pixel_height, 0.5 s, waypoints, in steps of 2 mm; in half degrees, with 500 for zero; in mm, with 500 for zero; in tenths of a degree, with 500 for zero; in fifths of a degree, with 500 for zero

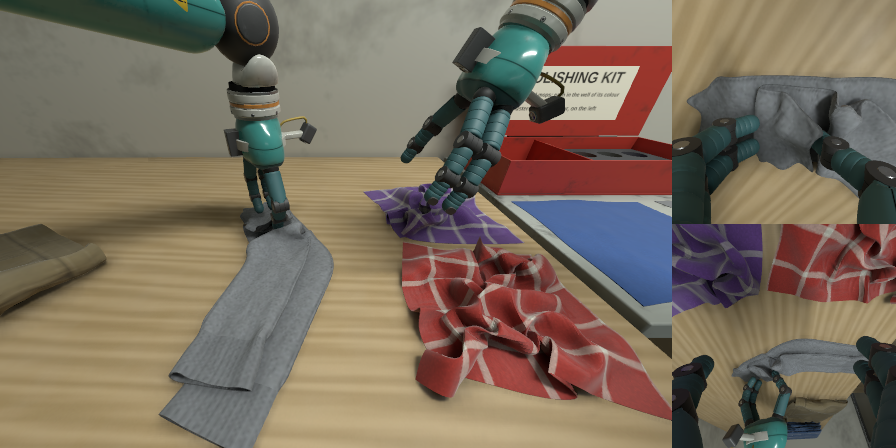R 110 106 286, -48 88 -1, 0 -1 -100, 125, tips 0 -72 146, 12 71 146, -12 71 147. L -106 196 338, -4 100 6, 52 7 -85, 42, tips 0 30 145, 12 -29 146, -12 -29 146. Base. Head 0 33. Camera 1055, 0 54 84, 100 0 0

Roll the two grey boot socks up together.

R423169474500500500499t500500499i500501500m500500500 L271213429495500498501t500500500i500500500m500500500
